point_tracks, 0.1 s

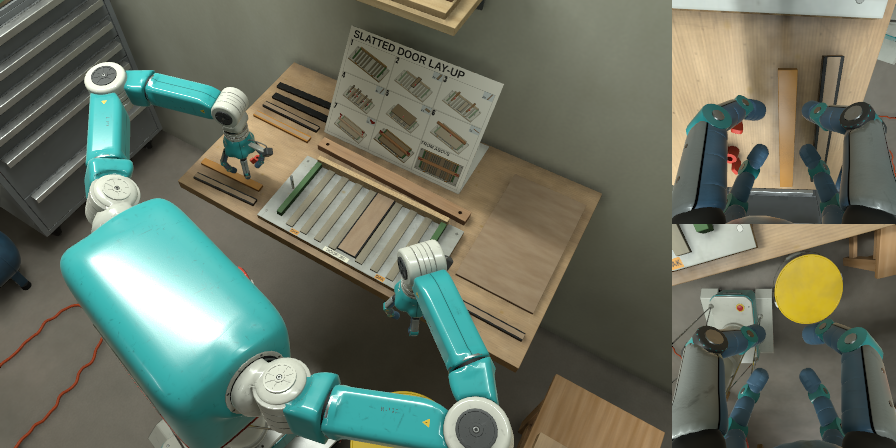R 153 185 1150, 3 55 83, -2 83 -55, 46, tips 0 -29 123, 29 0 123, 0 29 123, -29 0 123. L -234 -148 1464, 3 55 84, 25 81 -53, 45, tips 0 29 123, 29 0 123, 0 -29 123, -29 0 123. Base. Camera 2005, -3 -55 -84
0: (415.7, 286.6, 1.050)
1: (409.6, 299.2, 1.168)
2: (411.2, 328.9, 1.132)
3: (0.000, -0.029, 0.123)
4: (0.029, 0.000, 0.123)
5: (0.000, 0.029, 0.123)
6: (-0.029, 0.000, 0.123)
10: (236.4, 134.3, 1.363)
11: (246.7, 175.2, 1.447)
12: (242.5, 156.3, 1.481)
13: (0.000, 0.029, 0.123)
14: (0.029, 0.000, 0.123)
15: (0.000, -0.029, 0.123)
16: (-0.029, 0.000, 0.123)
base: (0.000, 0.000, 0.000)

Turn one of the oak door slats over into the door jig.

0: (415.8, 286.6, 1.050)
1: (409.7, 299.1, 1.169)
2: (411.3, 328.9, 1.132)
3: (0.000, -0.030, 0.123)
10: (236.9, 139.6, 1.376)
11: (247.4, 179.6, 1.459)
12: (243.2, 160.5, 1.494)
15: (0.000, -0.030, 0.123)
16: (-0.030, 0.000, 0.123)
